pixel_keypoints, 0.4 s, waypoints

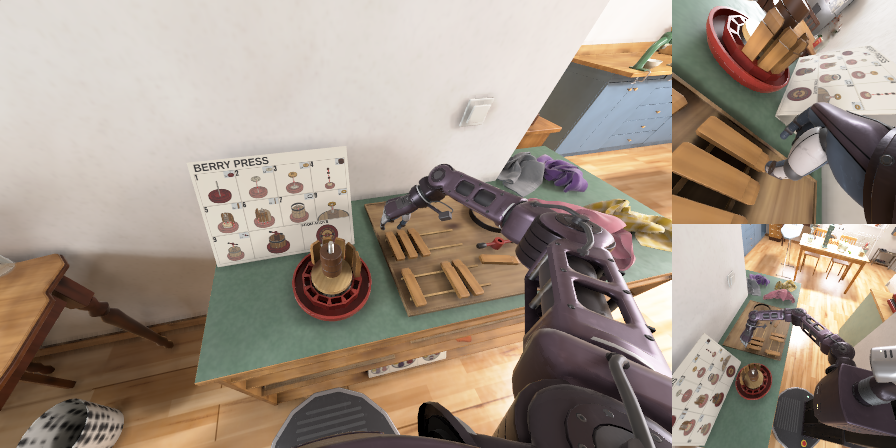R 168 9 681, -3 58 82, -100 5 -7, 23, tips 13 15 105, 13 64 106, 5 37 62, -8 34 55, -18 33 50. Base. Camera 1380, 0 -68 -74

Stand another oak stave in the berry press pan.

R563466514560500517546503513t500500500i500500500m500500500r500500500l500500500 B500500500
